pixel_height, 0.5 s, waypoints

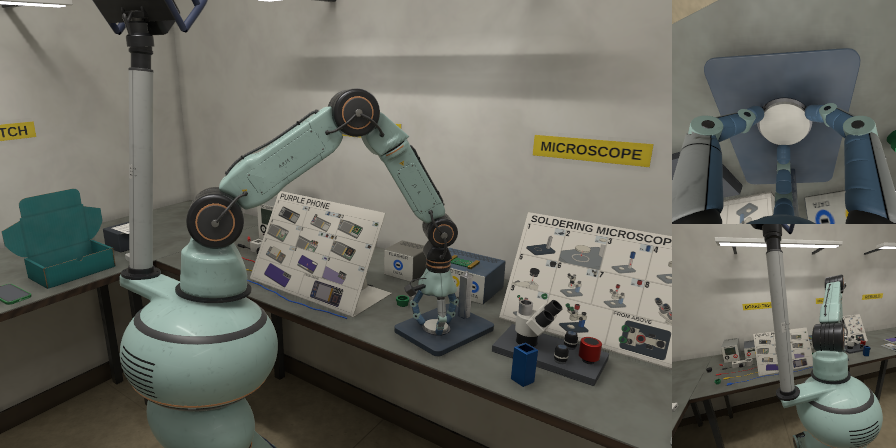R 245 650 1179, 1 100 0, -4 0 100, 55, tips 0 -34 146, 31 18 146, -32 18 147. Base. Camera 686, 0 31 95, 100 1 0

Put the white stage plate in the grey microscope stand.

R435322036500500500510t500494500i504502500m496502500
